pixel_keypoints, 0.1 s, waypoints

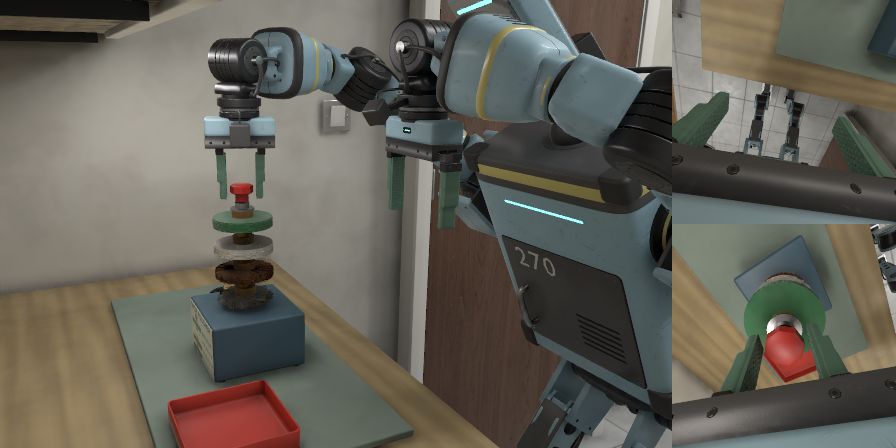R -157 -55 988, -1 97 25, 99 -3 16, 47. L 112 -20 801, -1 97 25, -44 -23 87, 110. Base. Camera 507, 1 -97 -25

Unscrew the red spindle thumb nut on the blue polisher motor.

R403339501392448509419450491 L587342500 B500500500
